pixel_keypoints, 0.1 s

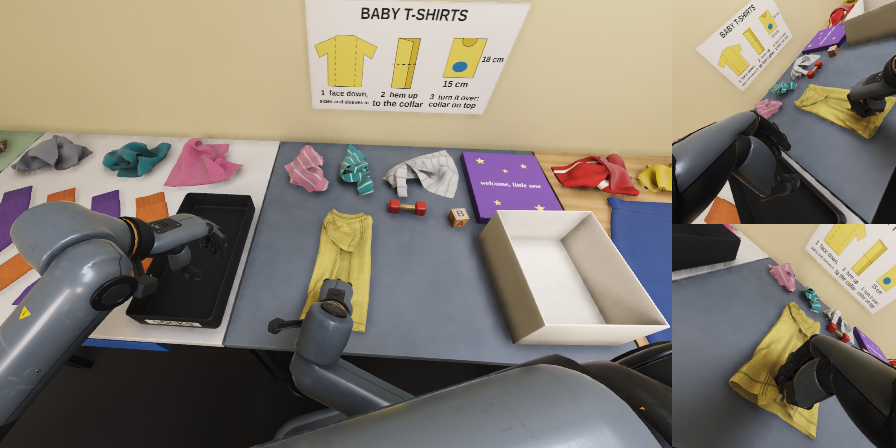R -12 195 658, 1 61 80, 19 -78 59, 0, tips 15 49 119, 24 54 124, 6 58 124, -13 54 121. L -237 69 529, 1 61 79, -47 70 -53, 36, tips 16 -20 124, 26 -72 125, 6 -73 125, -15 -73 121. Base. Head -14 53. Camera 663, 0 -61 -79

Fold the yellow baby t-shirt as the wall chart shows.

R493592500492642486496611514t500473504i502517501m500513499r498518500 L342494500359574497382535503t500500500i500501500m500501500r500500500 B500500500
